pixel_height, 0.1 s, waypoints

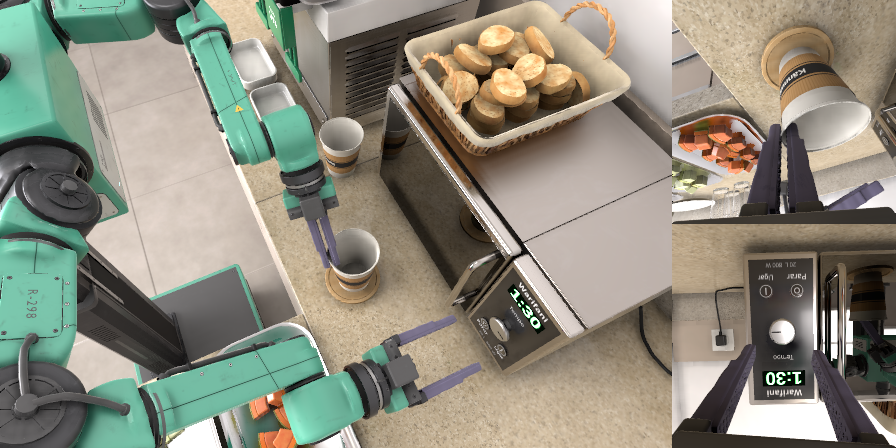R 172 633 159, 88 24 41, -39 -12 91, 60. L -14 679 318, 25 81 -52, 96 -15 24, 5. Camera 791, -1 87 49, 100 1 0

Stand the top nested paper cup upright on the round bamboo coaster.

R459343158500500499500 L330257111500500501525
